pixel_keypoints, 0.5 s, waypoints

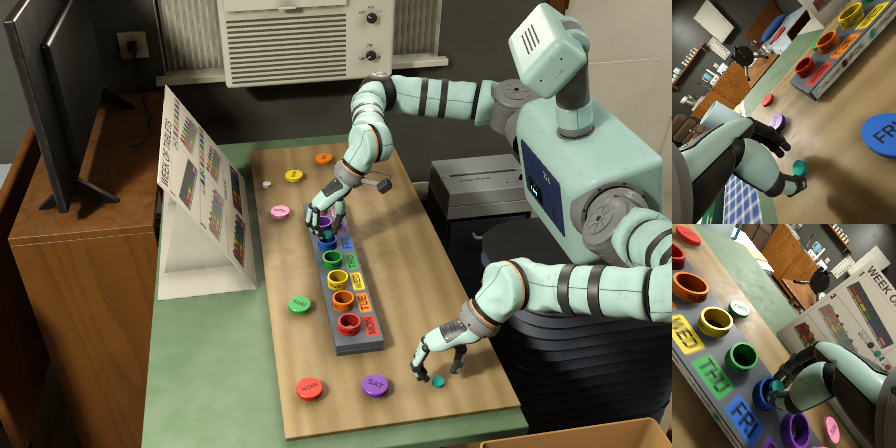R -17 16 1368, 2 82 58, -94 21 -26, 14, tips 12 26 104, 18 52 105, 3 53 105. L 168 238 1103, 2 82 58, 99 -11 12, 37, tips 12 -15 105, 18 -64 105, 4 -64 105. Base. Camera 871, -1 -82 -57

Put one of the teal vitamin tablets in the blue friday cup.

R489436501496510500486513502t500506499i500498500m500497499 L606635500617713500586720500t500500500i500500500m500500500
